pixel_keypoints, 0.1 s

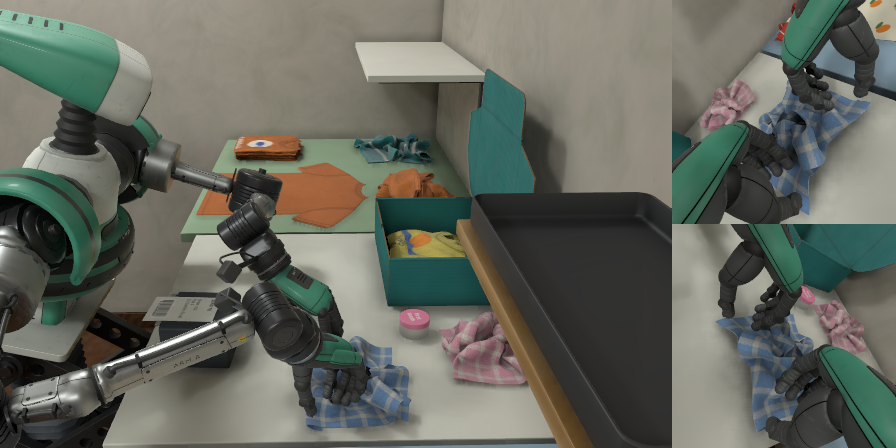R -21 248 887, 0 92 40, 63 -31 71, 26, tips 15 26 125, 21 67 125, 4 68 125, -13 68 121, -27 70 110. L -45 199 999, 0 92 39, -96 -10 24, 26, tips 15 -26 125, 21 -67 125, 4 -67 125, -12 -68 121, -28 -70 110. Base. Camera 1418, 0 -92 -40

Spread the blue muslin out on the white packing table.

R485652500476770502495748498t501500499i500500500m500500500r500500500l500500500 L470585500458681500484688501t500500500i500500500m500500500r500500500l500500500 B500500500
